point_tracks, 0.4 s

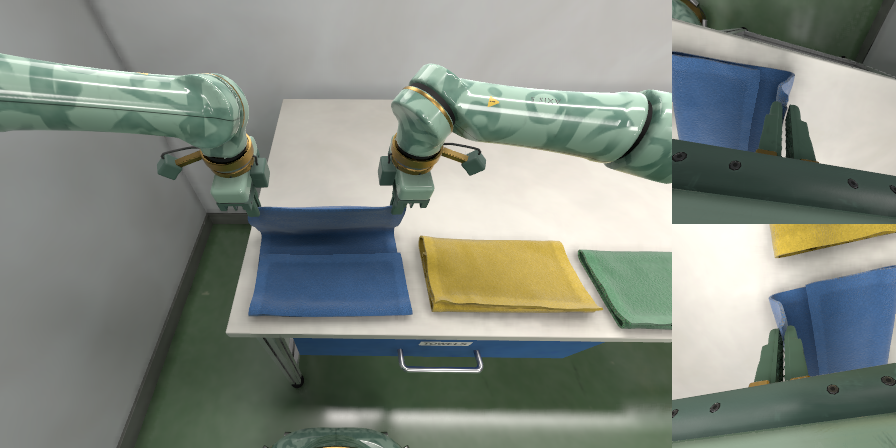R 112 -34 517, 0 51 86, 2 86 -51, 4. L -151 -30 515, 0 50 87, -2 -87 50, 6. Base. Head 0 52. Camera 1321, 0 -61 -79
0: (411.6, 158.4, 0.414)
1: (395.2, 199.2, 0.523)
2: (396.9, 210.1, 0.511)
10: (231.8, 160.9, 0.411)
11: (253.4, 200.4, 0.521)
12: (251.5, 212.4, 0.508)
base: (0.000, 0.000, 0.000)
head: (-0.001, 0.907)

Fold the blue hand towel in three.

0: (411.8, 158.7, 0.414)
1: (395.5, 200.1, 0.522)
2: (396.9, 209.2, 0.512)
10: (231.7, 161.1, 0.410)
11: (253.3, 200.2, 0.521)
12: (251.3, 212.8, 0.508)
base: (-0.031, 0.000, 0.000)
head: (-0.003, 0.908)
